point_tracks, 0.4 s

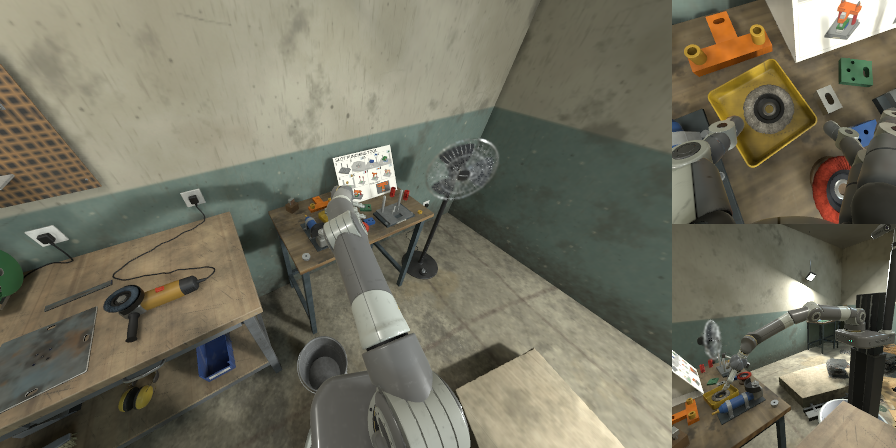R 30 -60 1239, 1 22 98, 100 -4 0, 109, tips 0 -67 175, 30 123 158, 0 65 178, -30 125 157. Base. Head -8 43. Camera 875, 0 -74 -68
0: (340.8, 205.8, 1.122)
1: (328.8, 212.7, 1.239)
2: (352.0, 211.7, 1.239)
3: (0.000, -0.067, 0.175)
4: (0.030, 0.123, 0.158)
5: (0.000, 0.065, 0.178)
6: (-0.030, 0.125, 0.157)
base: (0.000, 0.000, 0.000)
head: (-0.148, 0.742)

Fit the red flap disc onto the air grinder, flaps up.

0: (353.7, 212.1, 1.072)
1: (339.7, 218.5, 1.189)
2: (364.0, 217.9, 1.190)
4: (0.030, 0.125, 0.156)
6: (-0.030, 0.124, 0.157)
head: (-0.146, 0.742)
